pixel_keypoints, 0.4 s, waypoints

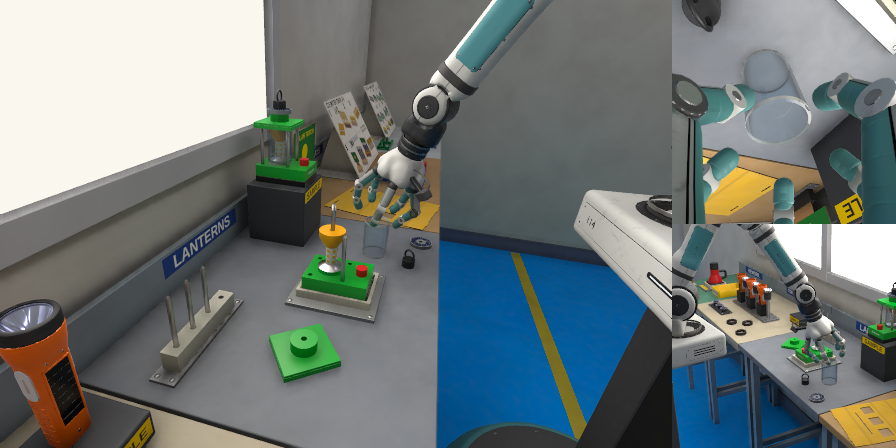R 98 -31 817, -34 74 58, -75 -59 32, 78, tips 0 -47 146, 45 -15 147, 27 38 147, -28 38 147, -44 -15 147. Camera 428, 5 -90 -43

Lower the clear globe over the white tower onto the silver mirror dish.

R564440522557521522526485519t500500500i500500500m500500500r501500500l500500500
